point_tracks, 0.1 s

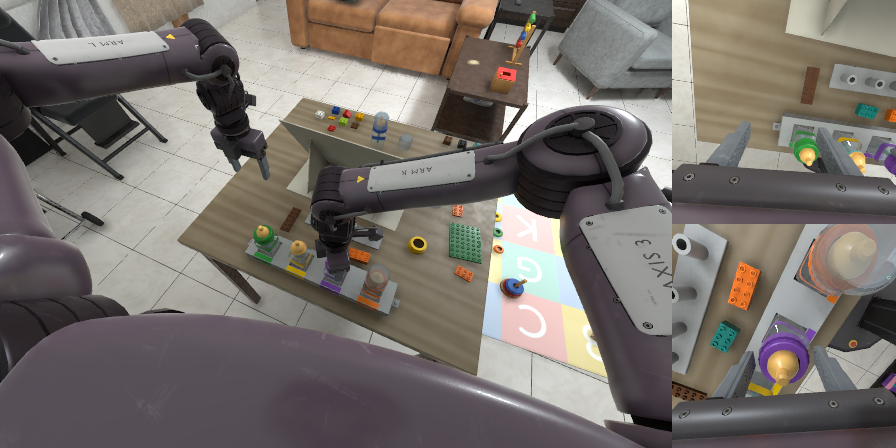R -1 101 649, 0 53 84, 15 83 -53, 68. L -222 -140 657, 0 54 84, 94 28 -18, 76. Base. Head 14 57. Camera 713, 0 -54 -84
0: (334.6, 240.1, 0.547)
1: (332.2, 247.3, 0.672)
2: (337.5, 278.3, 0.626)
10: (235.0, 130.4, 0.556)
11: (266.8, 173.9, 0.648)
12: (234.3, 164.9, 0.665)
base: (0.000, 0.000, 0.000)
head: (0.249, 1.001)

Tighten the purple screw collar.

0: (334.8, 239.8, 0.547)
1: (324.8, 249.8, 0.667)
2: (344.8, 275.1, 0.630)
10: (235.0, 130.2, 0.555)
11: (266.8, 173.8, 0.648)
12: (234.4, 164.8, 0.665)
